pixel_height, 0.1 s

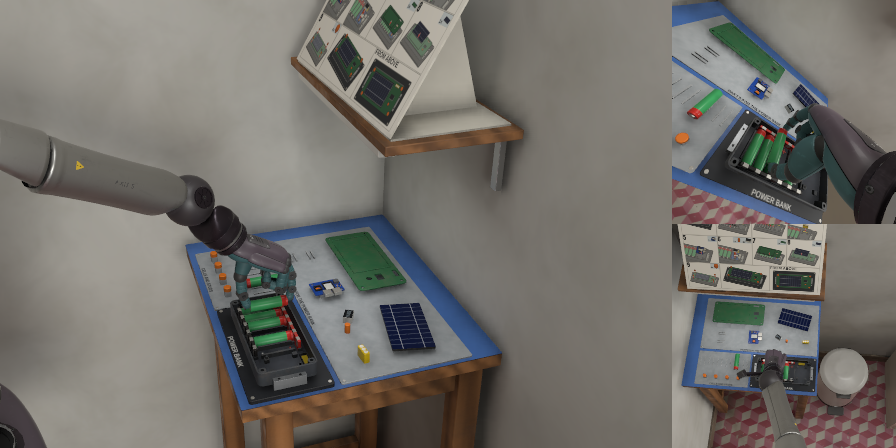R -112 706 1078, 1 100 1, 95 -1 32, 38, tips 15 11 124, 15 85 126, 6 44 64, -10 42 57, -22 40 52. Base. Camera 771, 0 47 89, 100 0 0

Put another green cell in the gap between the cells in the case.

R268311059500500500485t501518498i502482499m500501499r500500500l501500500
